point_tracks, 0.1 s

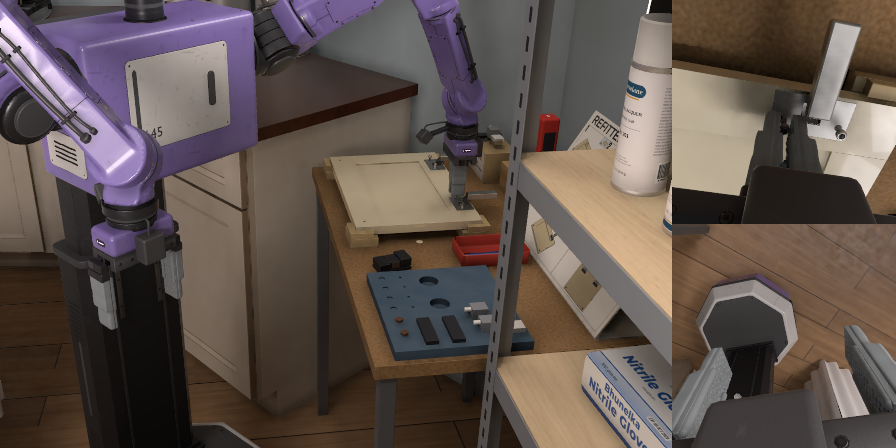R -261 105 1071, -1 90 44, -67 32 -66, 94. L 266 -78 1754, -1 90 44, 14 44 -89, 8. Base. Camera 1548, 1 -90 -44
0: (131.4, 220.7, 1.018)
1: (174.9, 285.1, 1.109)
2: (103.9, 317.8, 1.034)
10: (459.9, 136.1, 1.701)
11: (457.4, 190.2, 1.742)
12: (453.9, 185.1, 1.767)
base: (0.000, 0.000, 0.000)

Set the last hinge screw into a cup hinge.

0: (130.7, 220.9, 1.018)
1: (174.4, 285.2, 1.109)
2: (103.3, 318.0, 1.033)
10: (459.7, 135.1, 1.700)
11: (457.0, 189.1, 1.741)
12: (453.7, 184.3, 1.764)
base: (0.000, 0.000, -0.001)
